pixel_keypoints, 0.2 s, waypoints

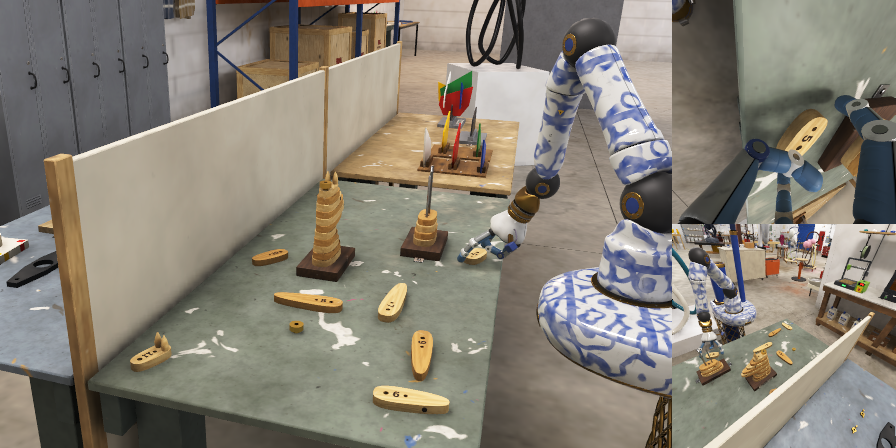R 371 88 1570, -38 72 57, -68 -64 36, 97, tips 0 27 99, 61 35 147, -62 35 147. Base. Camera 627, 3 -94 -35

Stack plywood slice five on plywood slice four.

R673500501664574501630531500t500499499i500501500m500500500 B500500500
